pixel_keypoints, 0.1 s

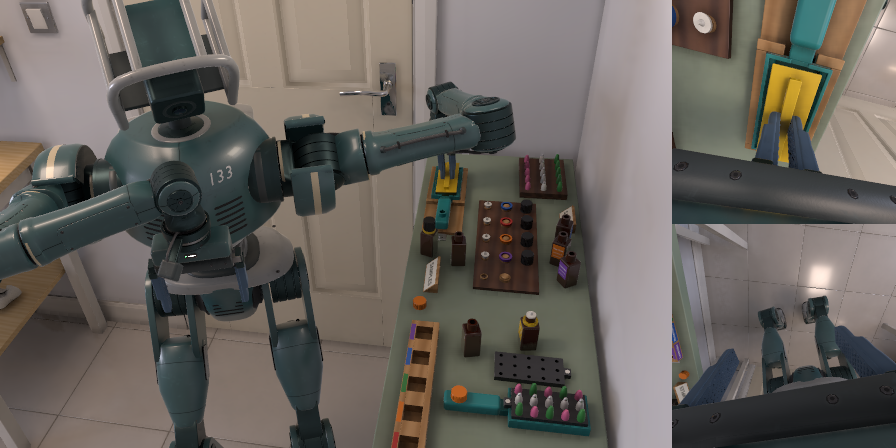R -204 115 1036, 8 79 61, -99 13 -5, 110. L 269 -123 1595, 16 74 65, -97 -2 25, 11. Base. Camera 952, -7 -79 -61

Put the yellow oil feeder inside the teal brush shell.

R354520500 L607365503605426502615426503 B500500500
